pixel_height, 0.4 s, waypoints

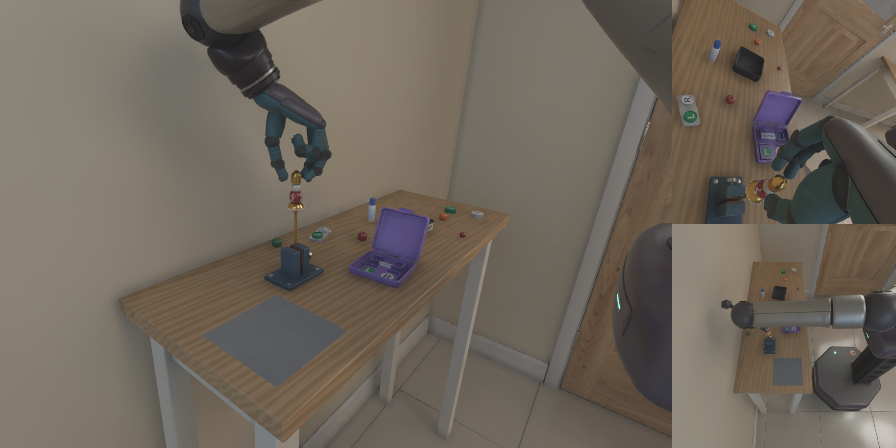R -57 136 583, 0 100 1, 91 0 41, 23, tips 15 28 124, 23 66 125, 6 66 125, -10 40 66, -21 39 60. Base. Camera 322, 2 35 94, 100 -5 0

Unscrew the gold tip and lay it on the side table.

R295171186499504499501t500499500i500501500m500500501r500500500l500500500 B500500500
